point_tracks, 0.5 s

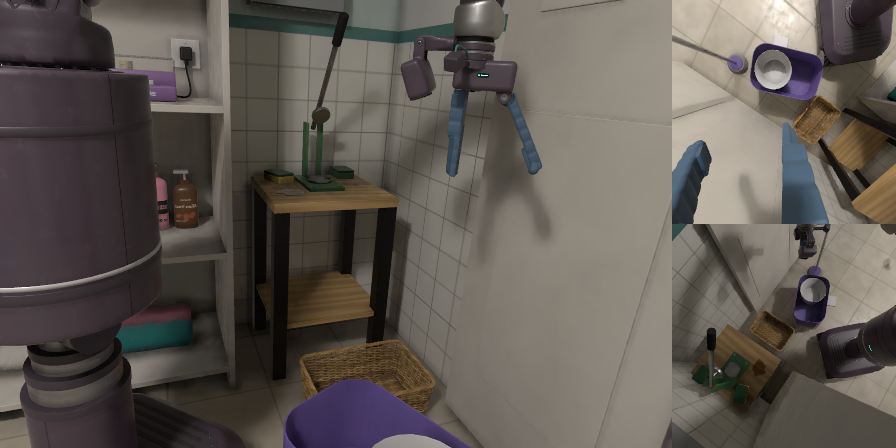R 217 -98 780, -6 95 31, -91 -18 37, 116. Camera 938, 6 -95 -31
0: (466.4, 98.7, 0.742)
1: (496.0, 173.3, 0.755)
2: (418.9, 163.3, 0.805)

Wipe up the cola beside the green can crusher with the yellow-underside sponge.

0: (464.5, 110.4, 0.748)
1: (493.8, 184.2, 0.761)
2: (417.5, 173.6, 0.811)
